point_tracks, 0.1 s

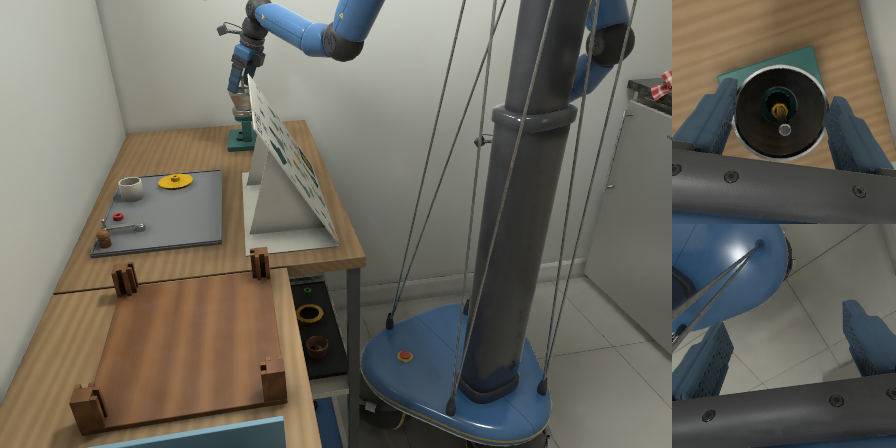R 496 -112 1573, -4 82 57, 19 -55 81, 94. L -283 -412 1537, -34 75 56, 33 -47 82, 76. Base. Camera 1420, -2 -87 -49
0: (508.3, 149.9, 1.505)
1: (500.6, 195.4, 1.527)
2: (498.1, 176.7, 1.620)
10: (249.3, 45.0, 1.469)
11: (246.6, 79.4, 1.576)
12: (231.1, 87.5, 1.498)
base: (0.000, 0.000, 0.000)

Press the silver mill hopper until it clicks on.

0: (506.9, 149.4, 1.506)
1: (499.5, 194.9, 1.528)
2: (497.0, 176.3, 1.620)
10: (249.4, 49.6, 1.475)
11: (247.2, 84.0, 1.581)
12: (231.6, 92.1, 1.502)
